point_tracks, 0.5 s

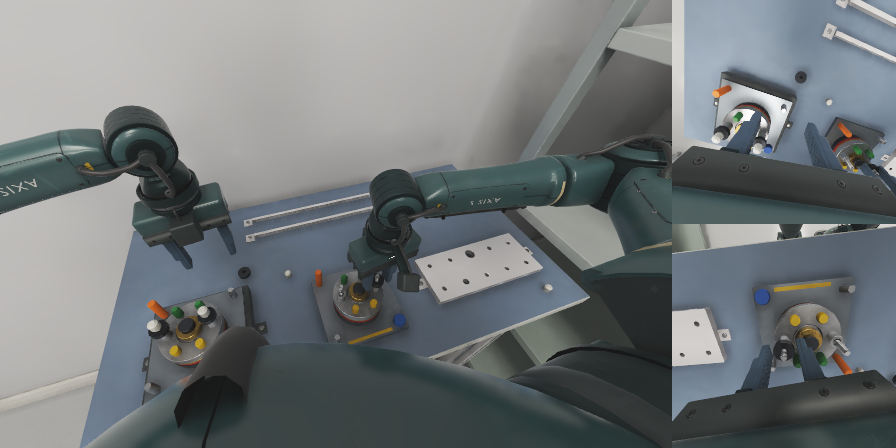R 78 106 506, 0 67 74, -90 32 -29, 35. L -214 50 446, 0 67 74, 91 -31 27, 60. Base. Camera 531, 0 -67 -74
0: (384.8, 239.2, 0.417)
1: (388.1, 273.0, 0.514)
2: (363.6, 283.8, 0.498)
10: (176.5, 199.8, 0.358)
11: (232.5, 244.6, 0.457)
12: (182.7, 260.7, 0.435)
base: (0.000, 0.000, 0.000)

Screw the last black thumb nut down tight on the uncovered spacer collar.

0: (385.0, 239.2, 0.417)
1: (375.9, 266.2, 0.525)
2: (376.3, 291.3, 0.489)
10: (214.7, 215.0, 0.462)
11: (248.8, 249.1, 0.561)
12: (219.5, 260.6, 0.542)
